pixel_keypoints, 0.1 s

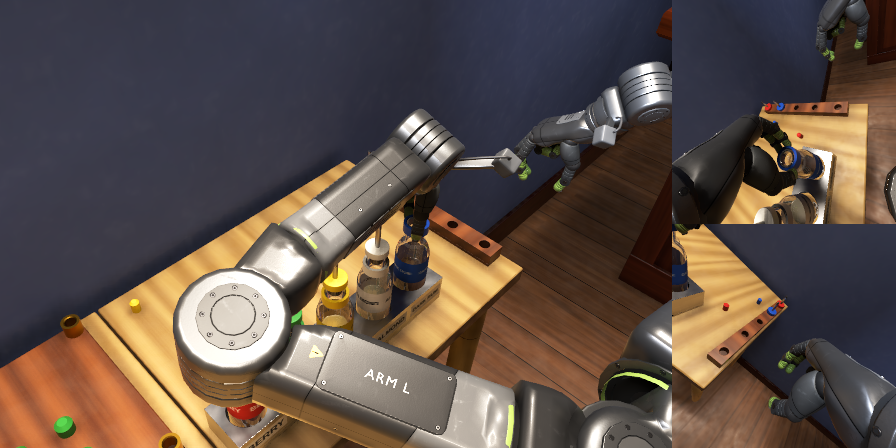R 354 -80 1035, 0 73 69, -79 -42 44, 45, tips 15 17 124, 23 76 125, 6 77 126, -10 40 66, -21 39 59. L 116 -3 881, -1 76 65, -5 65 -76, 30, tips 15 -23 124, 24 -69 125, 6 -68 125, -10 -43 56, -22 -42 51. Base. Camera 775, 0 -73 -69

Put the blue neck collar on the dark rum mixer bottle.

R722341500t500500500i500500500m500500500r500500500l500500499 L585402499579513510577488496t501485496i499508499m500507498r500500500l500500500 B500500500
